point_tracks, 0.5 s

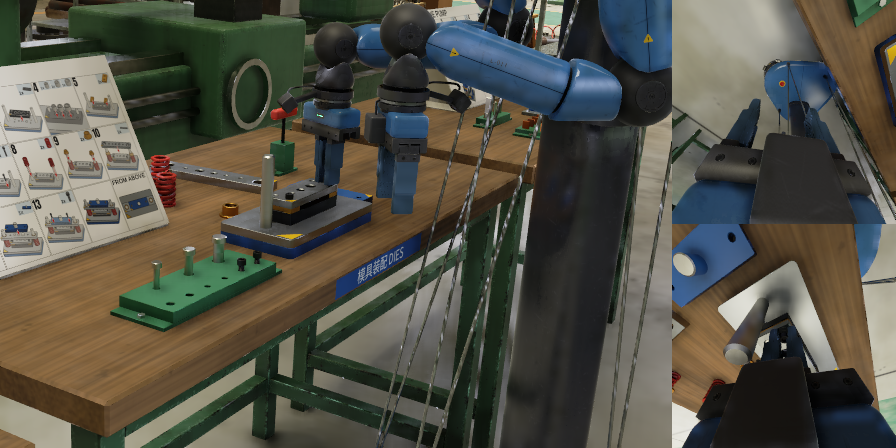R -15 -82 1715, -7 95 30, 67 27 -69, 12. L 80 -37 1371, -7 95 31, -23 -31 92, 65. Base. Camera 529, 7 -95 -30
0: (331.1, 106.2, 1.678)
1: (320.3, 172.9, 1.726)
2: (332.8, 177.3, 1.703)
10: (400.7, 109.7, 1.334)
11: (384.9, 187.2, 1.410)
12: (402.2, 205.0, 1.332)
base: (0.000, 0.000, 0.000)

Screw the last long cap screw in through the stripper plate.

0: (331.4, 105.8, 1.677)
1: (318.8, 171.5, 1.731)
2: (335.0, 178.2, 1.696)
10: (400.8, 109.8, 1.334)
11: (384.9, 187.3, 1.410)
12: (402.2, 205.1, 1.331)
